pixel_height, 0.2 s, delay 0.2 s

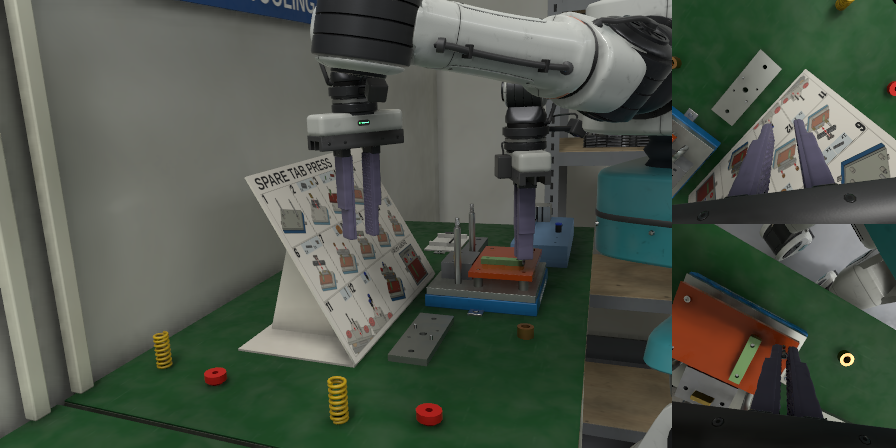R 291 269 930, -1 100 0, -7 0 -100, 7. L 25 193 829, 0 100 0, -89 0 -45, 26. Base. Camera 370, -1 22 98, 100 6 0

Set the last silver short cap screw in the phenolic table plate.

R523254093500500500493 B500500500
